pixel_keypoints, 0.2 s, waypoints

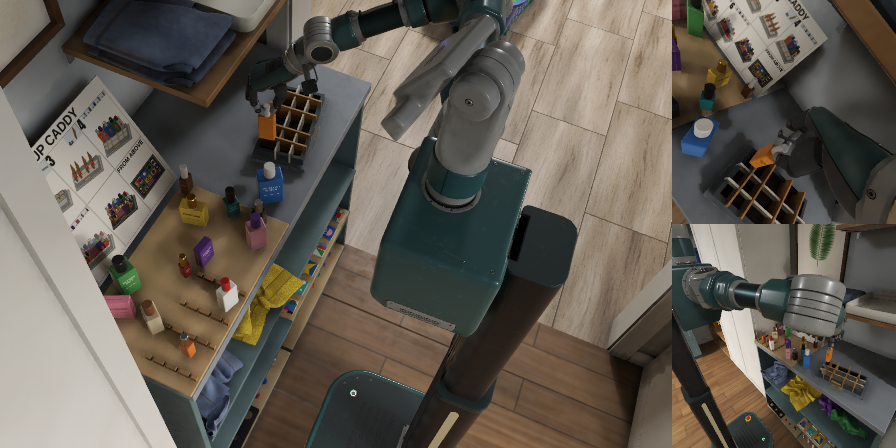R -152 -254 1523, -9 52 85, -100 -5 -8, 7, tips 15 35 124, 23 56 125, 7 56 125, -10 43 56, -22 42 51. Base. Camera 1321, 6 -54 -84

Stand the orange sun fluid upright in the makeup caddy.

R431272503435329503426328503t500515495i498492497m499493497r500500500l501499501 B500500500
